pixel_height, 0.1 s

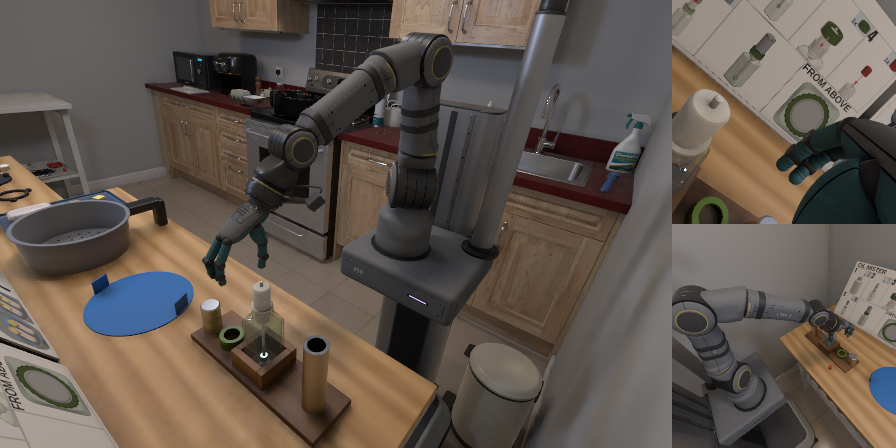R -131 340 473, 0 100 0, -76 0 -65, 59, tips 12 3 104, 18 75 105, 3 75 105. Base. Camera 500, 3 46 89, 100 -7 0

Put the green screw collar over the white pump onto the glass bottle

R237283135500500500501t500500500i500500500m500500500 B500500500
